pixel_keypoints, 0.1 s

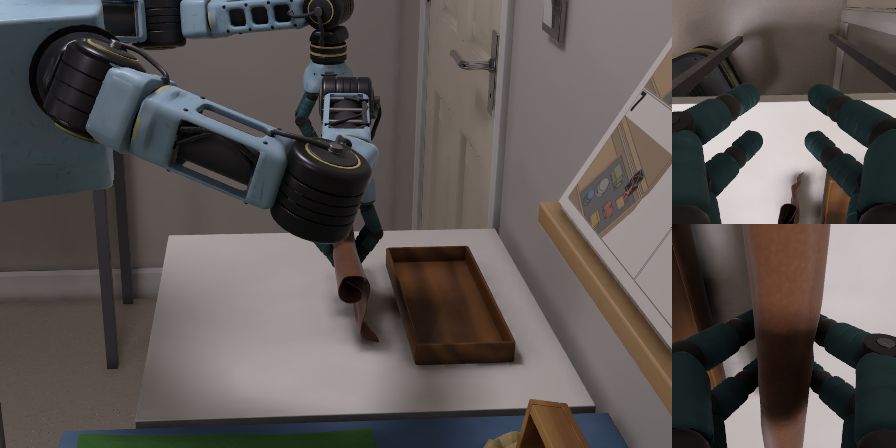R 12 41 1507, -1 93 38, -100 2 -7, 12, tips 19 -16 130, 19 13 129, -19 13 129, -19 -15 130. L -13 -143 1791, -1 93 37, 100 -1 4, 30, tips 19 23 131, 19 -23 131, -19 -23 131, -19 23 131. Base. Camera 678, 1 -93 -37

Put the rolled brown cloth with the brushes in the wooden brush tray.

R517432485523553485509554485t500507498i500491497m500491497r500509497 L492267500507372500476372500t500500500i500499500m500500500r500500500 B500500500
